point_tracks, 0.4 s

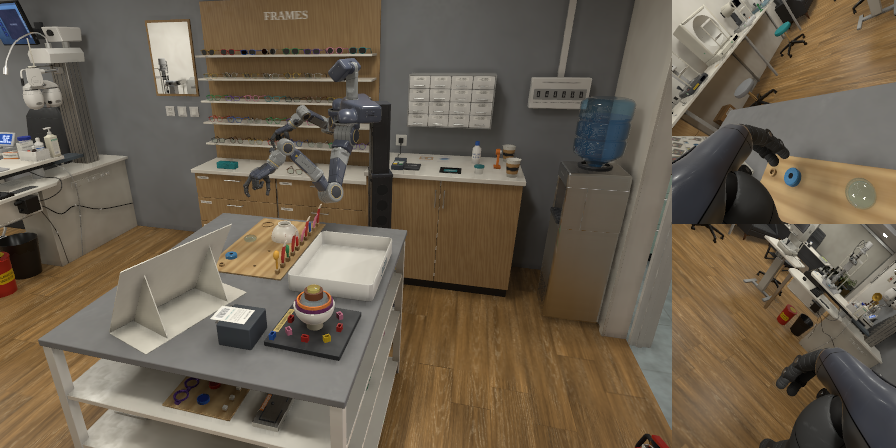R -327 -454 2611, -14 91 38, -99 -14 -2, 54, tips 15 12 125, 24 81 125, 6 81 126, -10 41 66, -21 39 60. L -342 -135 1953, -9 94 34, 90 -7 43, 72, tips 15 -3 124, 24 -90 125, 6 -90 125, -10 -40 66, -22 -39 60. Base. Camera 1688, -2 -93 -38
0: (281.0, 124.8, 2.565)
1: (285.4, 146.2, 2.612)
2: (272.9, 144.4, 2.610)
3: (0.015, 0.012, 0.125)
4: (0.024, 0.081, 0.125)
5: (0.006, 0.081, 0.126)
6: (-0.010, 0.041, 0.066)
7: (-0.021, 0.039, 0.060)
10: (257.6, 165.3, 1.912)
11: (266.9, 191.7, 1.973)
12: (246.5, 192.6, 1.934)
13: (0.015, -0.003, 0.124)
14: (0.024, -0.090, 0.125)
15: (0.006, -0.090, 0.125)
16: (-0.010, -0.040, 0.066)
17: (-0.022, -0.039, 0.060)
base: (0.000, 0.000, 0.000)

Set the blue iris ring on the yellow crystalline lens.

0: (281.4, 124.7, 2.566)
1: (285.7, 146.1, 2.613)
2: (273.2, 144.3, 2.611)
4: (0.024, 0.080, 0.125)
5: (0.006, 0.082, 0.126)
10: (258.1, 165.0, 1.913)
11: (267.3, 191.4, 1.974)
12: (246.9, 192.3, 1.934)
16: (-0.010, -0.041, 0.066)
17: (-0.021, -0.039, 0.059)
base: (0.028, -0.004, -0.027)
